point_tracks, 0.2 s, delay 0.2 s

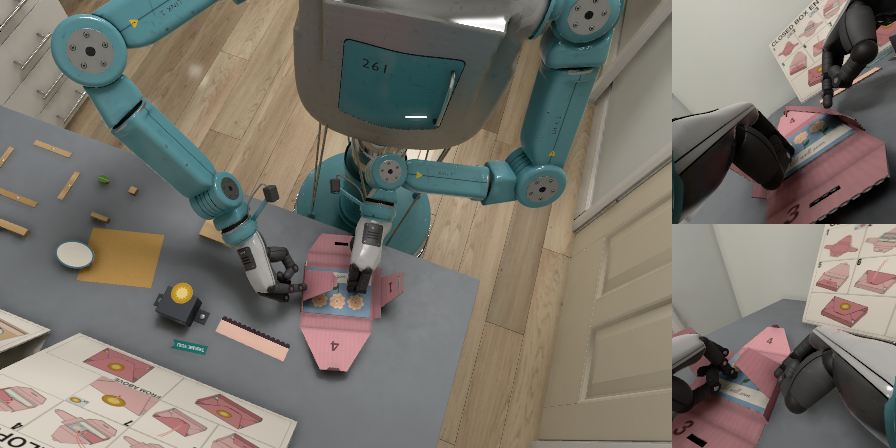R -65 109 907, 68 33 65, -6 92 -40, 0, tips 21 44 80, 17 52 125, 6 44 75. L 30 117 932, -22 76 61, 3 -62 78, 0, tips 21 -44 80, 17 -49 125, 6 -43 75. Base. Camera 1733, 5 -40 -92
0: (247.6, 264.4, 0.829)
1: (300.1, 277.2, 0.911)
2: (299.1, 287.6, 0.903)
3: (0.021, 0.044, 0.080)
4: (0.017, 0.052, 0.125)
5: (0.006, 0.044, 0.075)
10: (367.0, 237.6, 0.859)
11: (350.9, 281.0, 0.940)
12: (350.8, 288.6, 0.924)
13: (0.021, -0.044, 0.080)
14: (0.017, -0.049, 0.125)
15: (0.006, -0.043, 0.075)
base: (0.000, 0.000, 0.000)

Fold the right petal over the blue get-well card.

0: (226.8, 261.7, 0.833)
1: (280.9, 274.6, 0.915)
2: (279.7, 285.0, 0.907)
3: (0.021, 0.044, 0.081)
4: (0.017, 0.048, 0.124)
10: (367.1, 237.9, 0.858)
11: (351.2, 281.2, 0.939)
12: (351.0, 288.8, 0.924)
13: (0.022, -0.044, 0.080)
14: (0.016, -0.057, 0.126)
15: (0.006, -0.044, 0.075)
